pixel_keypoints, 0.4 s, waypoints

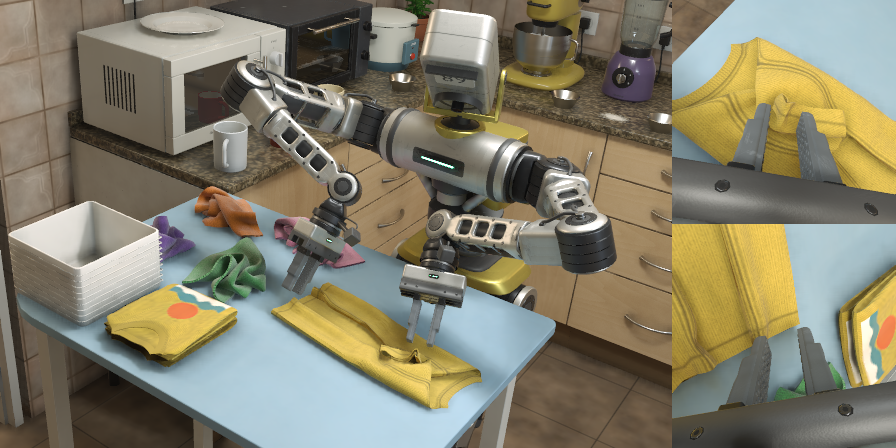R -80 117 1635, -47 88 -3, -52 -30 -80, 25. L 148 198 1501, -26 90 -35, -95 -19 24, 25. Base. Camera 906, 6 -89 -46

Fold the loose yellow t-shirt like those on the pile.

R479445500471532518456535515 L613526478583619504609629495 B500500500
